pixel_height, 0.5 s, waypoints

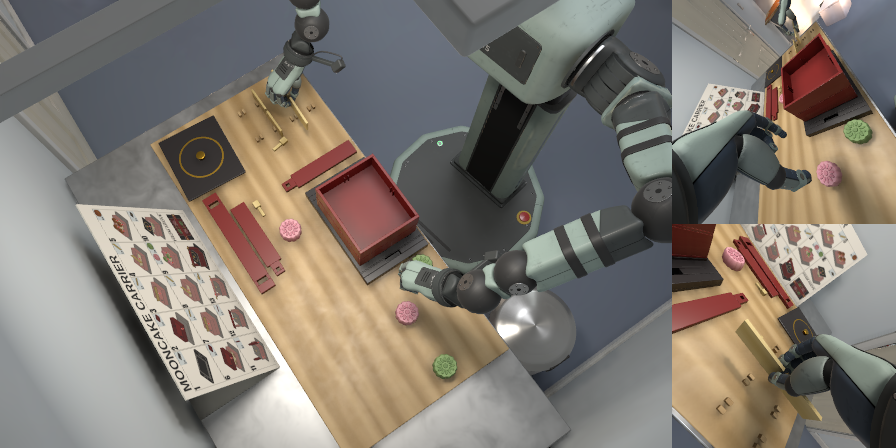R -139 1256 734, 4 100 3, -78 5 -62, 0, tips 15 35 104, 18 48 103, 4 46 102, -11 56 102. L 122 1175 288, 0 100 -1, 87 -1 -50, 37, tips 12 -5 104, 13 -73 105, 5 -36 62, -8 -34 55. Base. Camera 1351, -3 94 33, 100 3 0

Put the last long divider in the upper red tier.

R333148168513486487501t501515494i499493497m500495497 L418284176500500500499t500500500i500500500m500499500r500500499 B500500500
